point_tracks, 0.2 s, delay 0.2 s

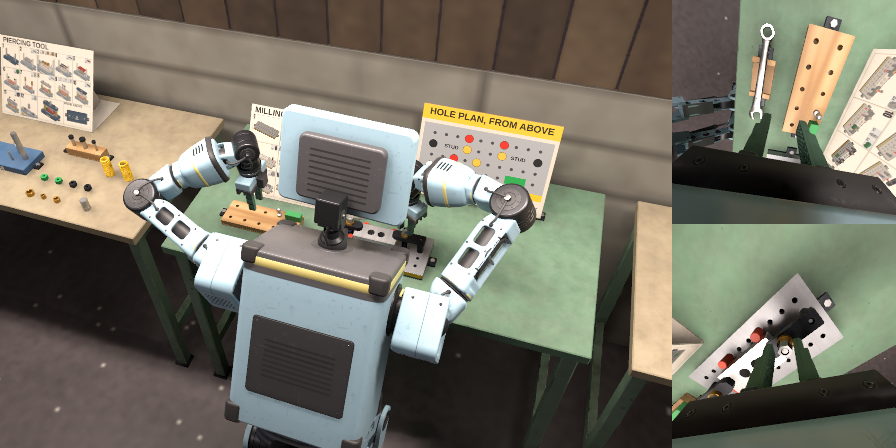R 205 12 1842, 3 68 73, 68 52 -52, 27. L -238 -68 1858, 4 68 73, 34 -69 63, 36. Base. Camera 1468, -4 -68 -73
0: (406.8, 198.1, 1.755)
1: (398.9, 223.0, 1.855)
2: (410.6, 231.4, 1.830)
10: (249.1, 170.0, 1.771)
11: (258.7, 193.9, 1.876)
12: (250.7, 206.6, 1.840)
base: (0.000, 0.000, 0.000)

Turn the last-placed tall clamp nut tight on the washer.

0: (406.6, 198.3, 1.755)
1: (396.6, 228.1, 1.841)
2: (412.5, 226.7, 1.843)
10: (249.0, 170.1, 1.770)
11: (258.6, 194.0, 1.876)
12: (250.6, 206.7, 1.840)
